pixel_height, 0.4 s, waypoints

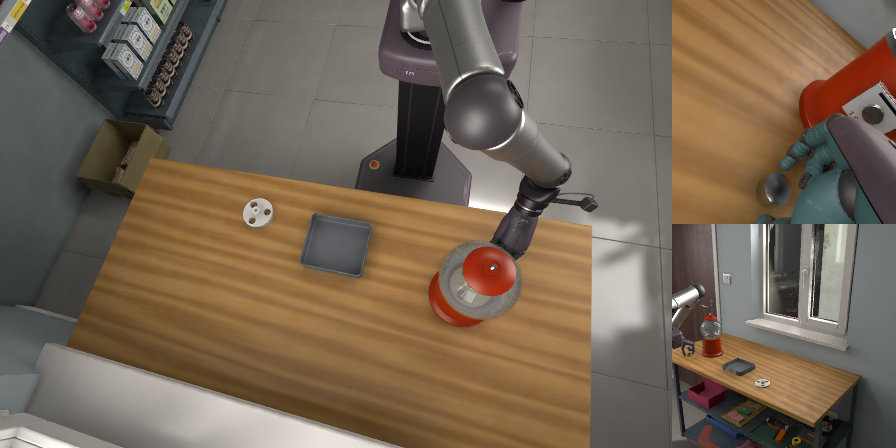R 316 919 255, 0 100 0, -43 0 -90, 29, tips 15 16 125, 15 76 125, 6 43 73, -9 39 65, -21 40 58. Base. Camera 939, -13 93 35, 99 14 0

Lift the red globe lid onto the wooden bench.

R513221174491528492495t500503500i500498500m500500501r499500502l500500502 B500500500
